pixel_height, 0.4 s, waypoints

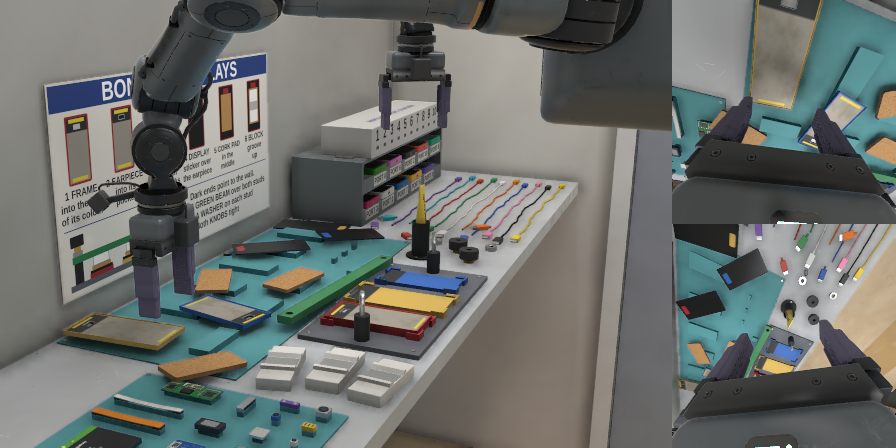R 140 241 1550, 0 100 0, 98 0 19, 94. L -230 416 1125, 1 100 0, 32 -1 95, 84. Base. Camera 476, 0 27 96, 100 0 0

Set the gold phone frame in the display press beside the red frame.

R413121235500499500500 L142308045500503501500 B500500500
